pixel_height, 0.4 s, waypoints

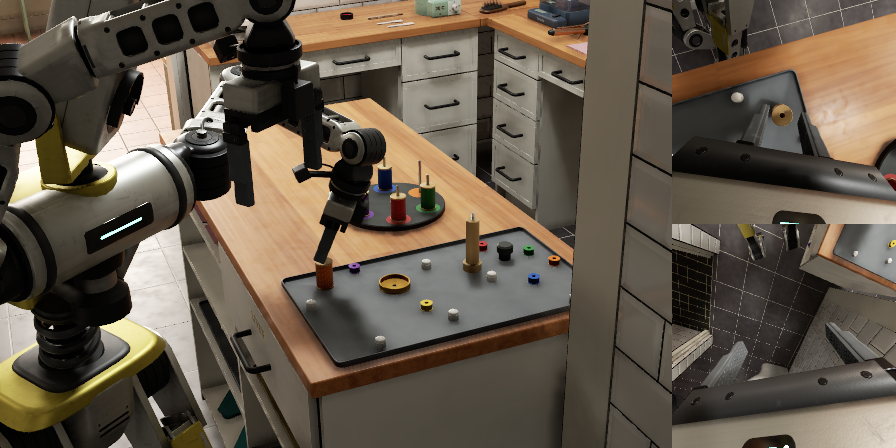R -84 416 1002, 0 100 0, 60 0 80, 110. L -61 769 1504, -37 93 6, 15 0 99, 41. Base. Camera 848, -2 43 90, 100 5 0

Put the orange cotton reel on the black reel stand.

L323262052 B500500500
